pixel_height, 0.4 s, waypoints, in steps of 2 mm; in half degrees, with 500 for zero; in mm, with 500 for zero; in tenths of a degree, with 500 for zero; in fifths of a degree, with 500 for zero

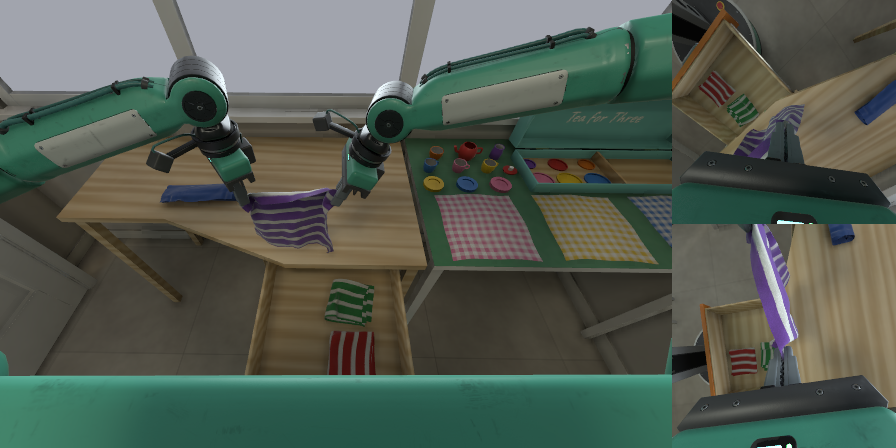R 3 408 383, -40 92 1, 1 -1 100, 2. L -186 388 367, 0 100 0, -59 0 81, 2. Base. Head 0 52. Camera 1395, 0 79 61, 100 0 0

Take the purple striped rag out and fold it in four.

R338194499500500492503 L242196501500511501500 B500500500 E499500
